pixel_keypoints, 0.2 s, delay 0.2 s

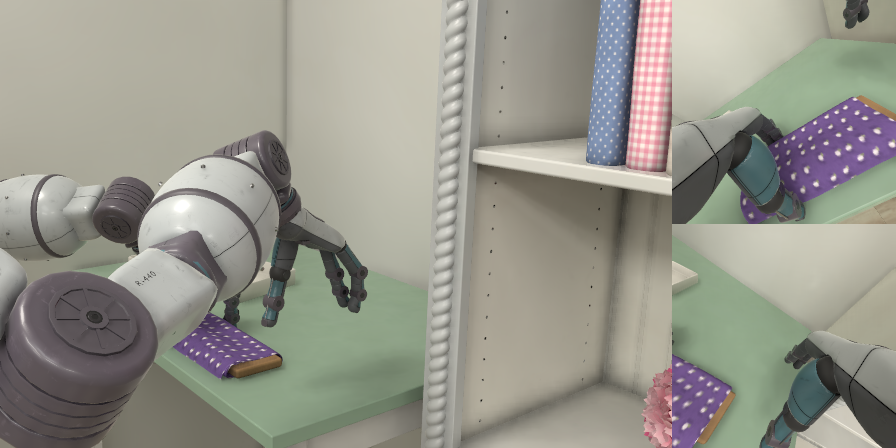R -38 124 1141, -2 98 22, 79 -12 60, 119, tips 21 -14 152, 30 130 154, 5 130 154. L -238 182 1323, -1 97 22, -77 13 -62, 103, tips 22 2 153, 30 -118 154, 6 -123 154. Base. Camera 496, 2 -97 -22

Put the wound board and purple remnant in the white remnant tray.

R475506500t500501500i500501500m500500500 L361555500340663507387645493t500489500i500510500m500510500 B500500500
